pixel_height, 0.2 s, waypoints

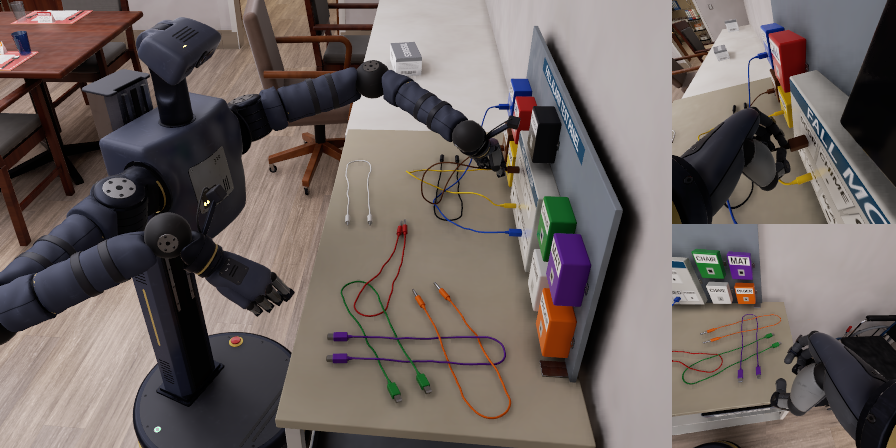R -141 717 822, 26 87 43, 85 0 -53, 14, tips 18 26 107, 18 67 108, 6 43 75, -10 40 67, -21 39 59. L 401 801 1362, 50 87 -2, -12 4 -99, 0, tips 14 -39 105, 19 -53 109, 6 -44 69, -10 -41 61, -22 -40 55. Base. Camera 941, -2 57 82, 100 4 0

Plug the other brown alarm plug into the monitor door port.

R272293224500500500501t500500500i500500500m500500500r500500500l500500500 L504172140500500500504t504508502i499489499m500500505r500501505l500500501
